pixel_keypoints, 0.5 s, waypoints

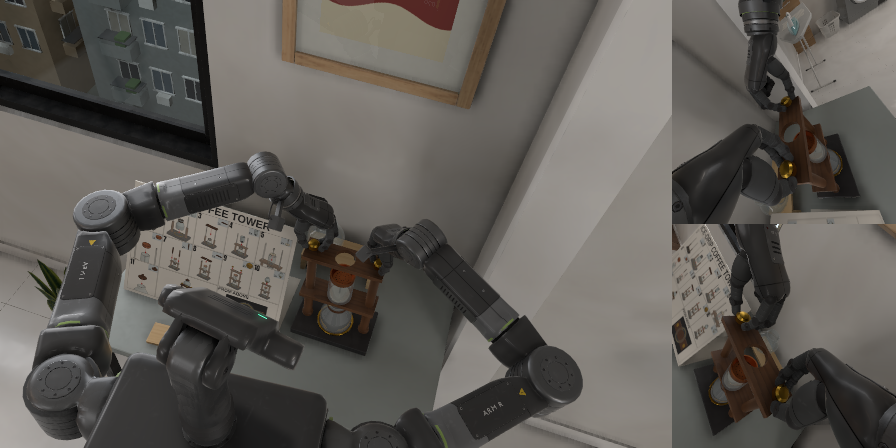R 95 85 1236, -9 64 76, -27 -75 61, 19, tips 15 29 125, 24 63 125, 6 63 126, -10 43 56, -22 42 51. L -48 42 1255, -10 64 76, -99 -1 -12, 19, tips 15 -29 125, 24 -63 126, 6 -63 125, -10 -42 56, -22 -42 51. Base. Camera 2037, 9 -64 -76

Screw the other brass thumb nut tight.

R551504500539568498546545502t500498500i500501500m500502500r500500500l500500500 L481473499469520507486534492t500502500i500498500m500498500r501500500l500500500 B500500500
